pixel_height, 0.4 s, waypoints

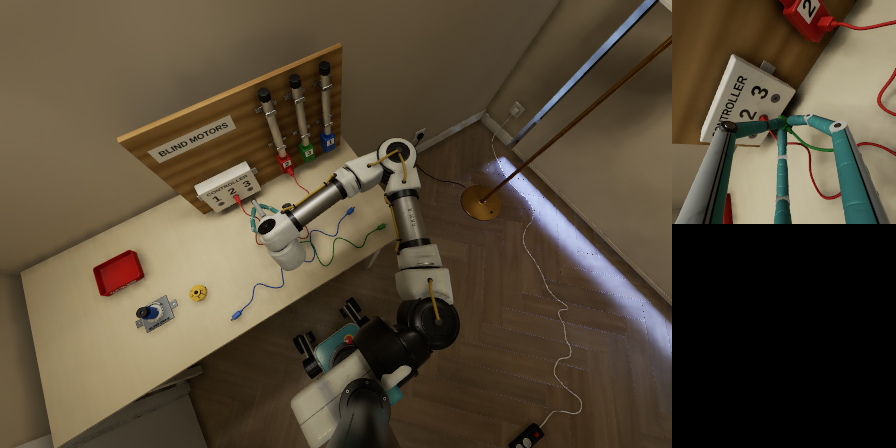R -268 820 377, -49 54 69, 31 84 -44, 8, tips 0 -6 198, 11 6 200, -12 4 199. Camera 915, 0 93 36, 100 0 0

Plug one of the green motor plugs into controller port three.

R255199085501508500492t500510496i484491493m517494494
